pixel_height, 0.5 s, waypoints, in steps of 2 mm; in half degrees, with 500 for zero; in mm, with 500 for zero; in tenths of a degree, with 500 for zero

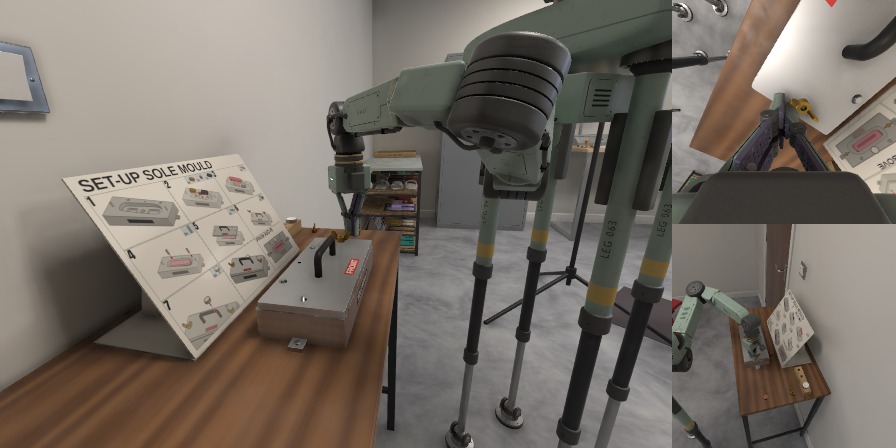R 26 219 672, 0 100 0, -93 0 -37, 0. Base. Camera 1109, -1 29 96, 100 4 0

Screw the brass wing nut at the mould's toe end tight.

R345221454500456500526 B500500500
